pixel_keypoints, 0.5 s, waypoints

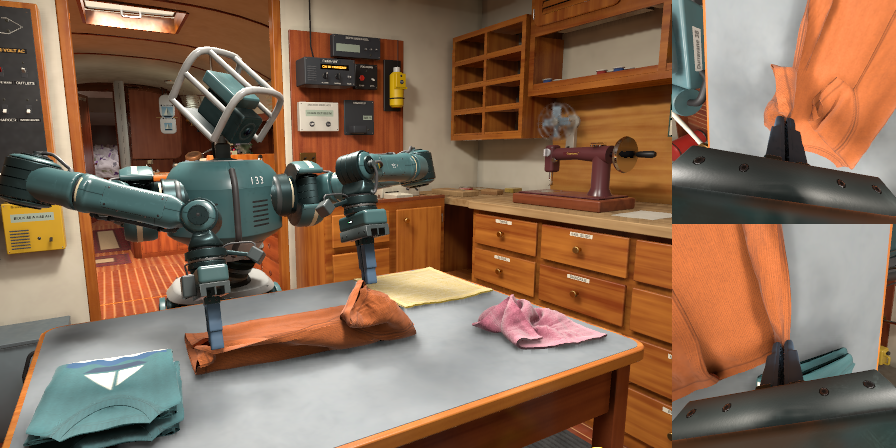R -197 193 763, 16 97 -16, 39 -21 -90, 4. L 62 100 867, 12 99 -10, -41 14 90, 2. Base. Camera 1165, -2 -99 -16

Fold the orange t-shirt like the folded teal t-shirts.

R369568544377672524379670531 L506492582512580575518577572 B500500500
